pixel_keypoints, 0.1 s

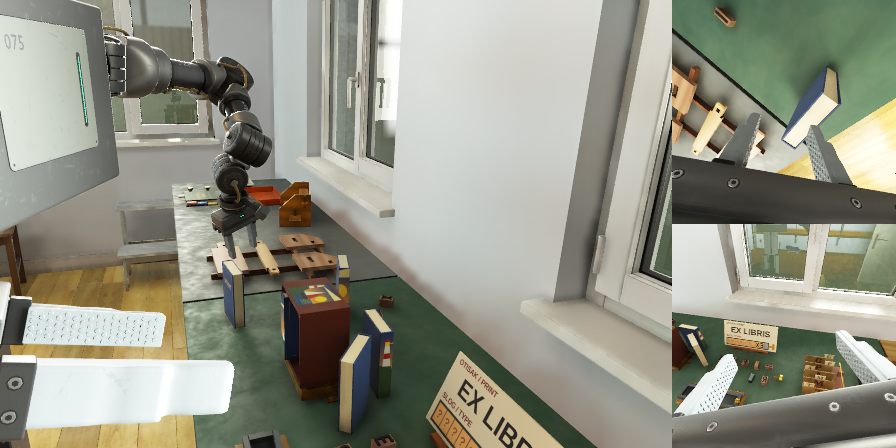R -89 67 255, 83 16 54, 54 2 -84, 110. L -230 58 1201, 3 82 58, -71 43 -57, 52. Camera 611, 2 -96 -29

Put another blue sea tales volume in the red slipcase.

R089681499306654499369749498 L396476515384540521411527515
